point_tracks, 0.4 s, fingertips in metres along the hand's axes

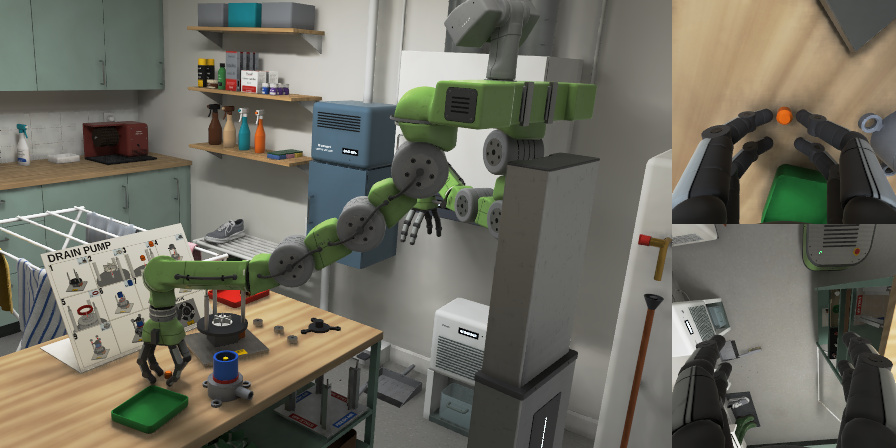R 280 38 1996, -5 96 26, -68 16 -71, 126, tips 18 -74 147, 18 74 147, -18 74 147, -18 -74 147. L -404 357 1438, -5 96 26, 98 10 -17, 25, tips 19 20 146, 18 -20 146, -18 -20 147, -18 21 147. Base. Camera 759, 5 -96 -26
0: (423.7, 198.9, 1.965)
1: (433.2, 230.9, 2.048)
2: (407.0, 238.5, 1.944)
3 thumb: (0.018, -0.074, 0.147)
4 index: (0.018, 0.074, 0.147)
5 middle: (-0.018, 0.074, 0.147)
6 ring: (-0.018, -0.074, 0.147)
10: (162.5, 327.6, 1.407)
11: (172.7, 375.7, 1.434)
12: (154.9, 373.1, 1.442)
13 thumb: (0.019, 0.020, 0.146)
14 index: (0.018, -0.020, 0.146)
15 middle: (-0.018, -0.020, 0.147)
16 ring: (-0.018, 0.021, 0.147)
base: (0.000, 0.000, 0.000)

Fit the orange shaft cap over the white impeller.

0: (423.6, 198.9, 1.965)
1: (433.1, 230.9, 2.048)
2: (407.0, 238.5, 1.944)
10: (162.6, 327.9, 1.406)
11: (170.8, 375.7, 1.435)
12: (157.0, 373.6, 1.441)
13 thumb: (0.019, 0.016, 0.146)
14 index: (0.018, -0.014, 0.147)
15 middle: (-0.018, -0.014, 0.147)
16 ring: (-0.018, 0.014, 0.147)
